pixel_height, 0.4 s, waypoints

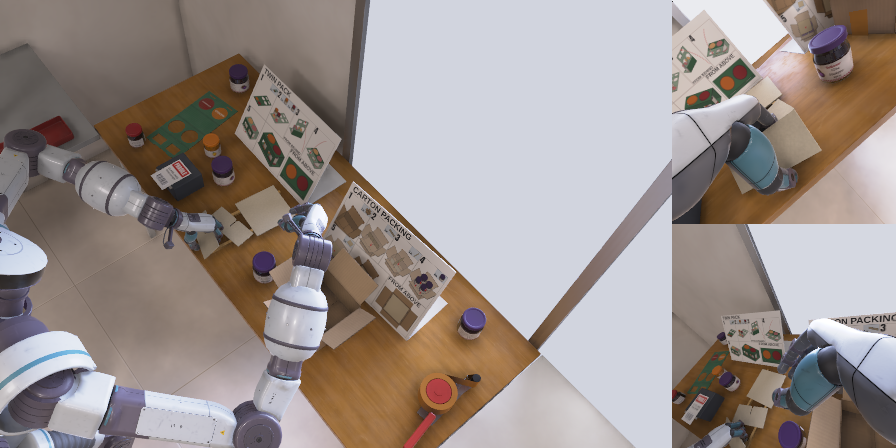R -60 1470 951, -60 66 45, 68 14 72, 27, tips 21 34 153, 30 81 154, 6 82 155. L -345 1806 1065, 1 100 1, -90 1 -44, 38, tips 22 -27 153, 30 -85 154, 6 -86 155. Base. Camera 1828, 4 84 54, 100 -5 0

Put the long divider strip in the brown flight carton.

R289217358500500500501t500500500i500500500m500499499 L205241022500500501501t500501499i500499500m500499500
